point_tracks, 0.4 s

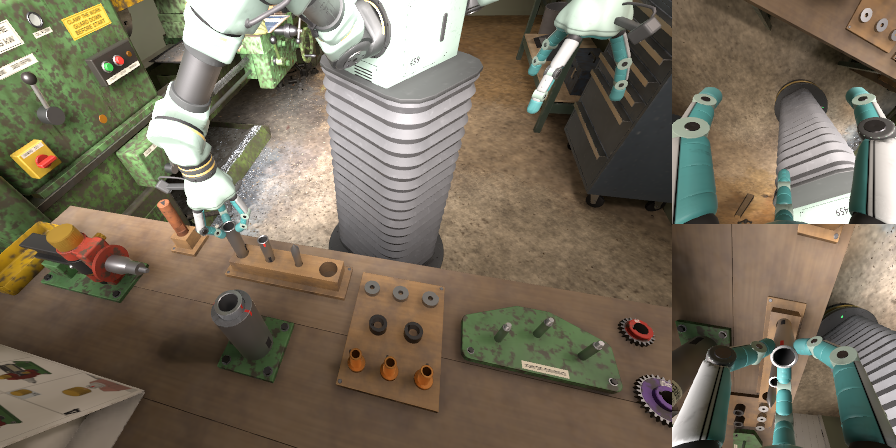R -231 5 677, 7 66 75, 56 -65 51, 25, tips 0 -20 146, 18 11 146, -18 11 146. L 392 -237 549, 8 66 75, -78 50 -36, 142, tips 0 82 147, 71 -41 147, -71 -41 147. Base. Camera 641, -8 -66 -75
0: (206.2, 183.4, 0.587)
1: (219.6, 232.4, 0.665)
2: (235.1, 218.6, 0.689)
3: (0.000, -0.020, 0.146)
4: (0.018, 0.011, 0.146)
5: (-0.018, 0.011, 0.146)
10: (597.5, 5.8, 0.459)
11: (534.1, 103.9, 0.519)
12: (583.2, 71.4, 0.578)
13: (0.000, 0.082, 0.147)
14: (0.071, -0.041, 0.147)
15: (-0.071, -0.041, 0.147)
base: (0.000, 0.000, 0.000)

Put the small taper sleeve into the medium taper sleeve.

0: (187.2, 146.3, 0.521)
1: (207.1, 202.8, 0.604)
2: (219.9, 193.6, 0.619)
3: (0.000, 0.002, 0.134)
4: (-0.009, -0.005, 0.128)
5: (0.009, -0.005, 0.128)
10: (597.9, 5.5, 0.459)
11: (534.4, 103.5, 0.520)
12: (583.5, 71.2, 0.578)
